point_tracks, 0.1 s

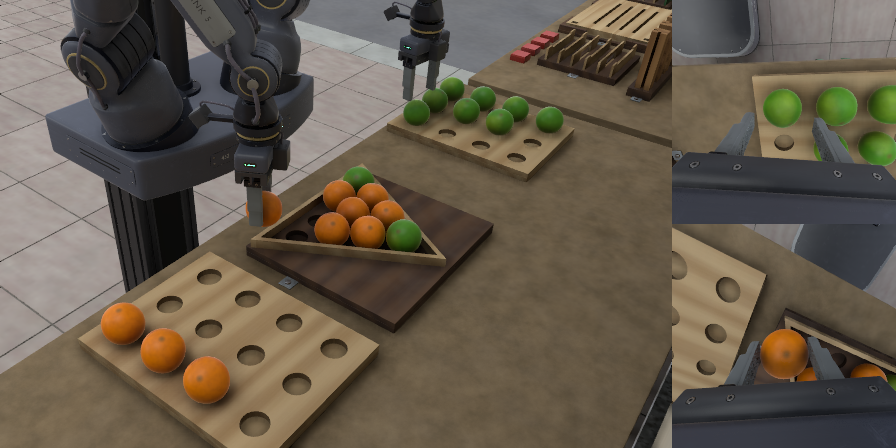R -117 -28 1052, -4 81 58, 12 -57 81, 56. L 179 -288 1443, -3 81 58, 69 -40 60, 70. Base. Camera 701, 3 -81 -58
0: (257.3, 136.7, 0.983)
1: (254.3, 219.1, 1.021)
2: (264.5, 192.2, 1.083)
10: (424.8, 33.1, 1.374)
11: (431.5, 82.1, 1.470)
12: (405.5, 94.1, 1.417)
base: (0.000, 0.000, 0.000)

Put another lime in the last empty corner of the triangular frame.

0: (285.9, 125.7, 1.017)
1: (282.3, 205.3, 1.057)
2: (290.4, 180.6, 1.117)
